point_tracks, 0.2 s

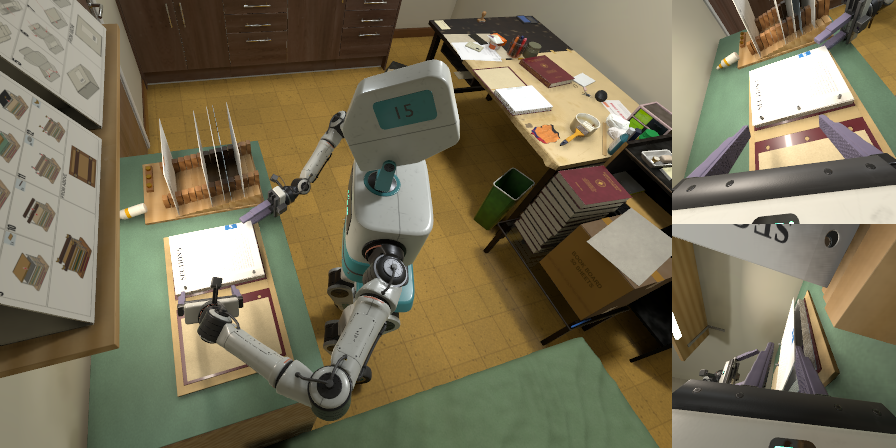R -324 -5 1311, -73 54 -42, -16 46 87, 37. L -370 202 1080, -37 -12 92, 93 -6 36, 128. Base. Camera 1151, 12 -58 -80
0: (270.8, 204.0, 1.361)
1: (243.1, 217.6, 1.286)
2: (243.9, 225.2, 1.336)
10: (210.4, 305.5, 0.969)
11: (234.1, 289.0, 1.106)
12: (180.6, 295.7, 1.053)
base: (0.000, 0.000, 0.000)

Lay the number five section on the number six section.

0: (274.3, 201.3, 1.371)
1: (247.0, 214.7, 1.295)
2: (247.7, 222.2, 1.345)
10: (211.7, 295.3, 0.976)
11: (233.8, 279.6, 1.111)
12: (183.7, 286.2, 1.062)
